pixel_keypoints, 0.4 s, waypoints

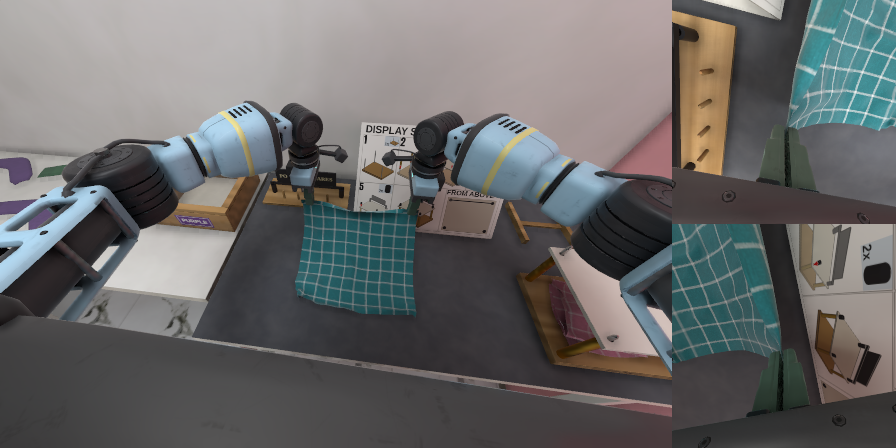R 197 -39 624, -1 66 75, 14 -75 65, 2. L -71 -67 650, 1 65 76, -13 75 -65, 2. Base. Head 8 50. Camera 1388, 0 -64 -77

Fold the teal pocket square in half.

R587420504575482500573470507 L469406502472467499475456507 B500500500 E500500
